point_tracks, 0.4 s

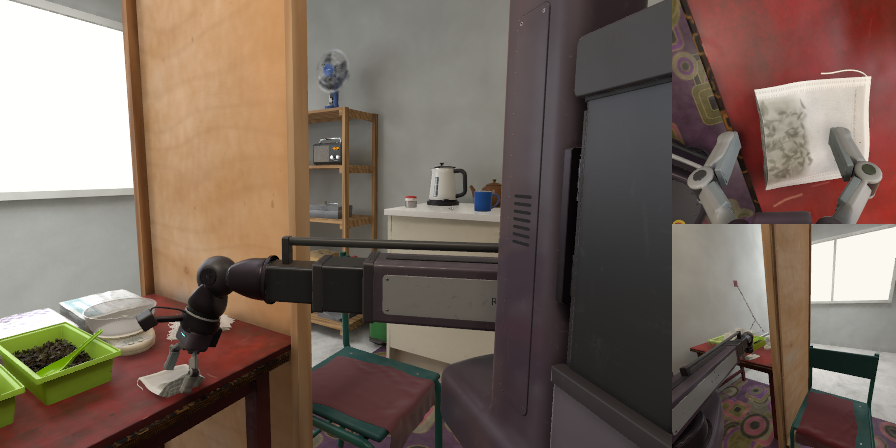R -281 274 705, -37 93 -2, -65 -25 72, 66. Camera 375, -1 -99 -12
0: (201.2, 315.0, 0.707)
1: (184.5, 392.0, 0.674)
2: (166.7, 366.2, 0.736)

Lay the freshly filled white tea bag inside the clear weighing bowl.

0: (201.3, 314.9, 0.707)
1: (177.7, 382.0, 0.696)
2: (172.7, 374.8, 0.713)
